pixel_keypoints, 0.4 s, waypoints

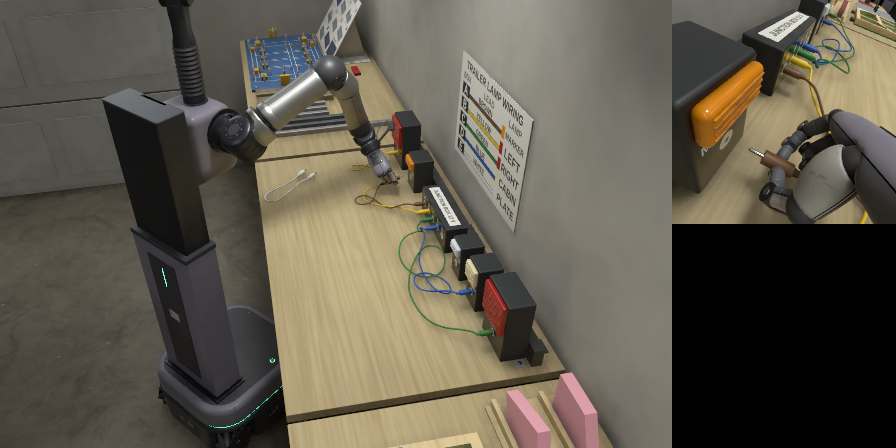R 183 -131 1869, 52 62 59, 11 63 -77, 2, tips 15 28 90, 17 47 92, 5 38 52, -9 37 46. Base. Camera 1845, -4 -81 -59

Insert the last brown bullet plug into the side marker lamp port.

R548391500562432499563437503t503511495i501490494m500500500r500500501 B500500500
